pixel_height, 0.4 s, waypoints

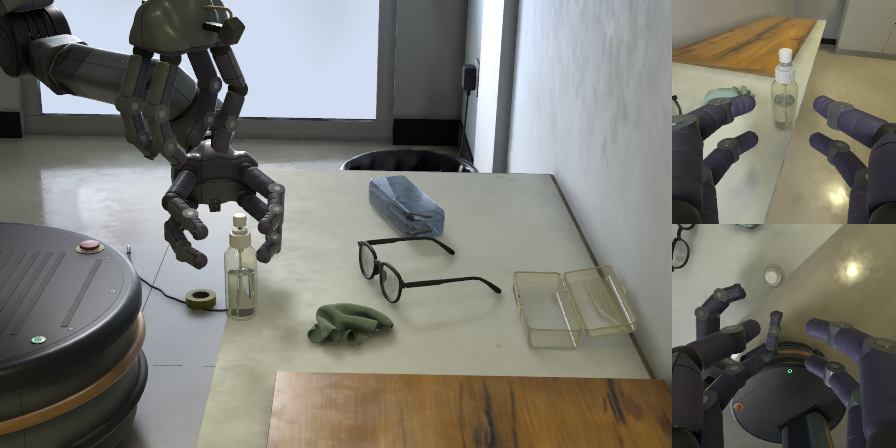R -166 384 1209, 0 100 0, -65 0 -76, 46, tips 22 -33 176, 22 32 176, -22 33 176, -22 -32 176. L -118 516 1237, 24 29 -93, -97 0 -25, 59, tips 22 39 176, 22 -39 176, -22 -39 176, -22 39 176. Camera 585, 1 37 93, 100 -1 0

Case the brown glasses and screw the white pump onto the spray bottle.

R185141201500500500499t500500500i500500500m500500500r500500500 L225205100500500500501t500500500i500499500m500500500r500501500
